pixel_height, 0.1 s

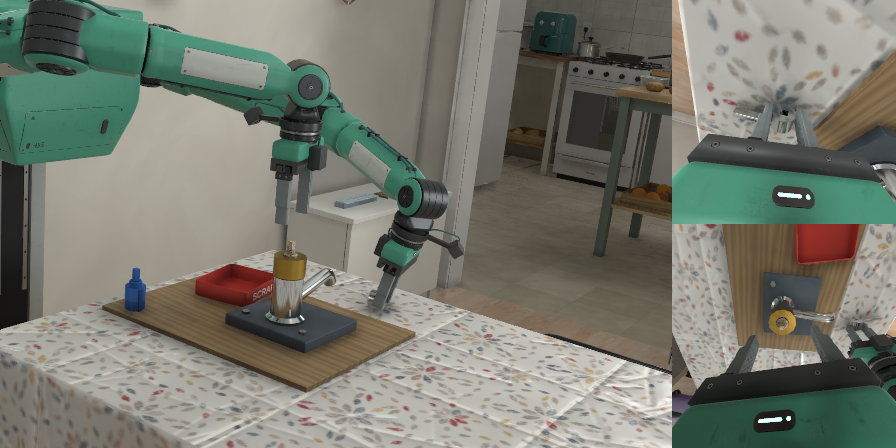R -34 380 1460, 0 100 0, 34 0 94, 78. L 144 573 1624, -23 97 9, -36 0 -93, 33. Base. Camera 595, 3 26 97, 100 -10 0

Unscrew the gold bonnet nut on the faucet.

R296214209500520500500 L383289038500500500467 B500500500
